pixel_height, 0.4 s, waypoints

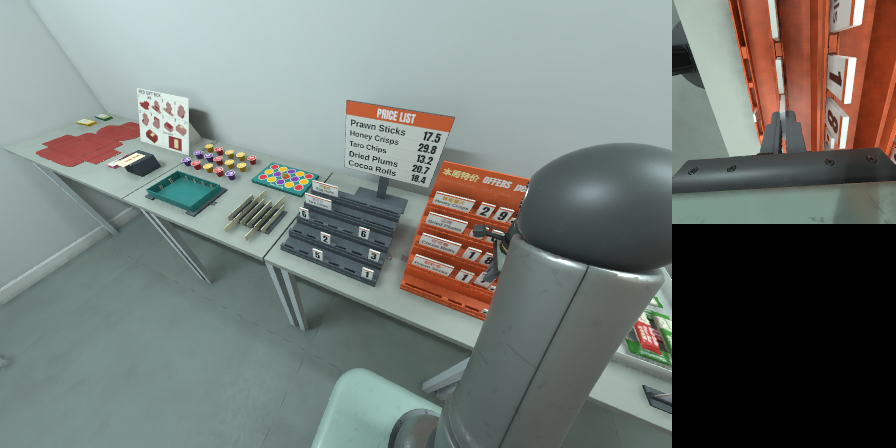R 428 559 322, 0 100 0, 42 0 91, 5. Base. Camera 684, 0 73 68, 100 0 0

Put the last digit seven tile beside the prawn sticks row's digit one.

R484279105500500500495 B500500500
